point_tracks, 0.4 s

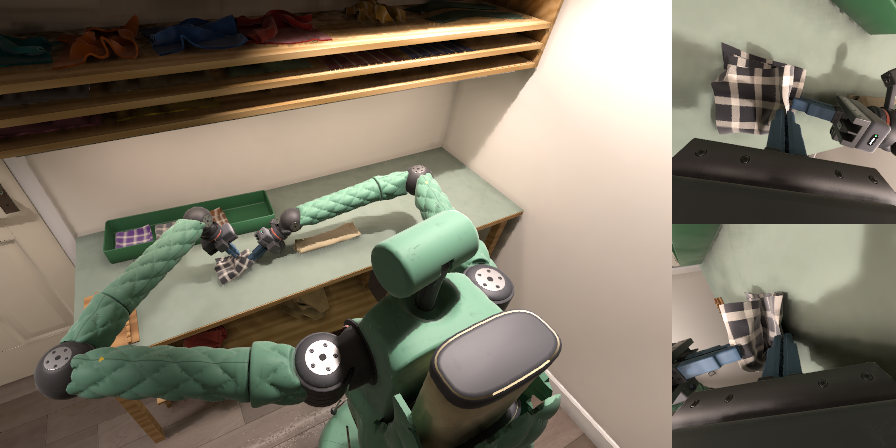R -311 125 1355, -73 67 14, 52 41 75, 2. L -359 103 1299, 35 54 76, 83 -56 2, 2. Base. Camera 1045, 4 -74 -68
0: (274.1, 235.3, 1.338)
1: (249.1, 255.8, 1.347)
2: (253.3, 257.8, 1.363)
10: (213.9, 234.4, 1.207)
11: (236.7, 250.2, 1.299)
12: (231.6, 253.6, 1.299)
base: (0.000, 0.000, 0.000)

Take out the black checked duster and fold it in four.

0: (275.0, 235.8, 1.341)
1: (250.4, 256.3, 1.351)
2: (254.1, 258.2, 1.366)
10: (215.2, 234.4, 1.210)
11: (237.6, 250.3, 1.302)
12: (232.9, 253.5, 1.301)
